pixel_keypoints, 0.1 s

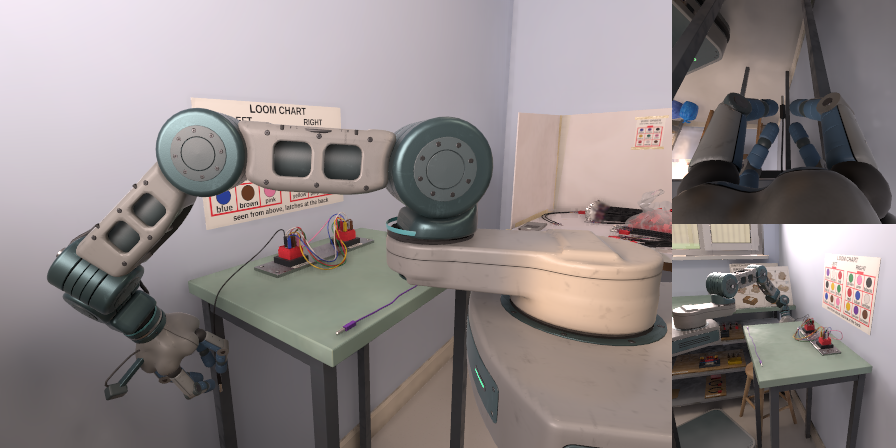R -242 278 678, 35 70 62, -26 -56 78, 28, tips 0 -24 158, 24 0 157, 0 24 158, -24 0 157. Base. Camera 1120, -4 -98 -22

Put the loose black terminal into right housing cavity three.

R338670514377731519377704507t500505500i495500500m500495500r505500500 B500500500
